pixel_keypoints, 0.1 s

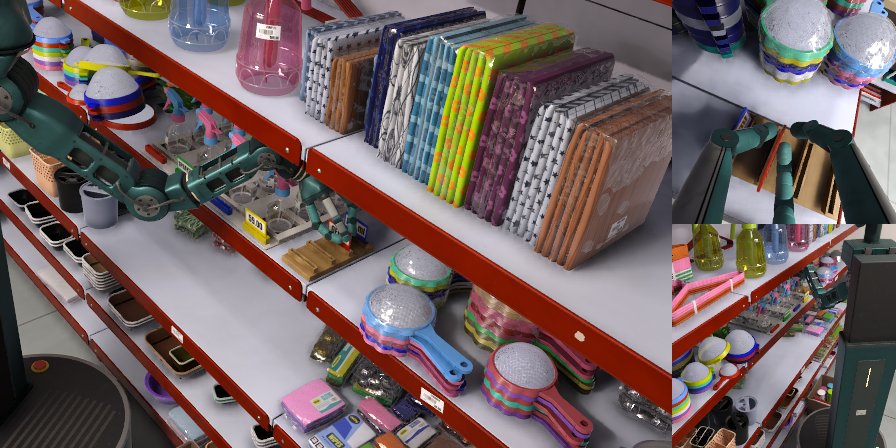R 18 21 1573, 47 87 13, -73 46 -50, 19, tips 0 -18 152, 15 9 153, -15 9 152. Base. Camera 1315, 12 -82 -56

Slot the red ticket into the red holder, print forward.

R481439500513508499502519501t500503501i497499500m503499500 B500500500
